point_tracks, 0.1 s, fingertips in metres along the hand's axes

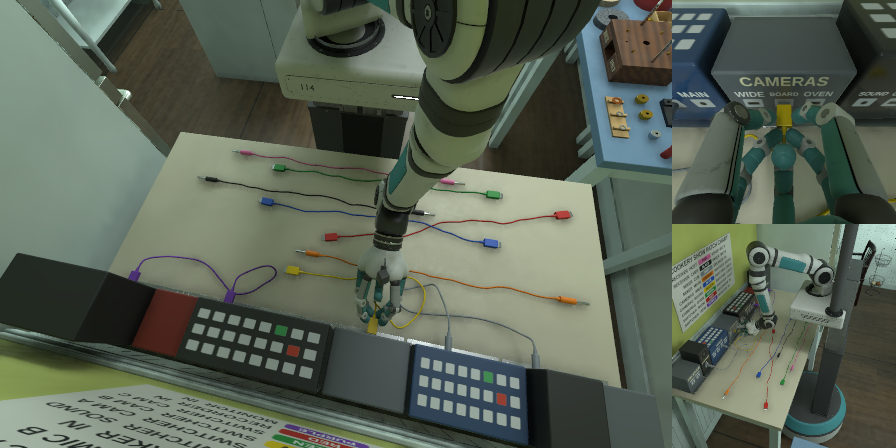R 85 192 653, -14 97 20, -43 -24 87, 22, tips 0 -28 146, 27 -9 147, 6 6 145, 12 -17 93, -7 -4 145. Base. Camera 735, -7 -41 -91
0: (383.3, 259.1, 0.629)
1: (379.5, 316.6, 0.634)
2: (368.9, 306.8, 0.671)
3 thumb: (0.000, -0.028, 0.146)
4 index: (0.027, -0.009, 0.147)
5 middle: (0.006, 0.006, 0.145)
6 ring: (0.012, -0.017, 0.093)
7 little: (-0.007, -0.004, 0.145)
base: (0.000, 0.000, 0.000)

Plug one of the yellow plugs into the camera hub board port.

0: (382.9, 261.5, 0.624)
1: (377.1, 317.6, 0.635)
2: (370.1, 311.2, 0.659)
3 thumb: (0.000, -0.028, 0.147)
4 index: (0.027, -0.009, 0.146)
5 middle: (-0.002, -0.002, 0.137)
7 little: (0.003, 0.002, 0.138)
